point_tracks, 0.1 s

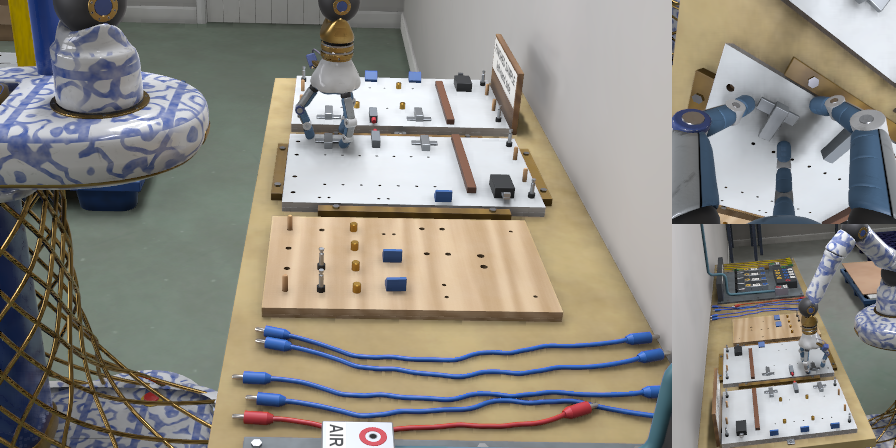R -6 -172 1709, -5 88 48, 100 4 3, 64, tips 0 -42 147, 34 19 147, -34 19 147. Base. Camera 681, 2 -88 -47
0: (334.9, 71.4, 1.652)
1: (309.9, 131.2, 1.708)
2: (354.2, 132.9, 1.710)
3: (0.000, -0.042, 0.147)
4: (0.034, 0.019, 0.147)
5: (-0.034, 0.019, 0.147)
base: (0.000, 0.000, 0.000)

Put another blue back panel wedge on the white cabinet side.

0: (335.1, 65.9, 1.647)
1: (308.5, 126.0, 1.703)
2: (356.1, 127.9, 1.705)
3: (0.000, -0.043, 0.147)
4: (0.037, 0.022, 0.146)
5: (-0.037, 0.022, 0.146)
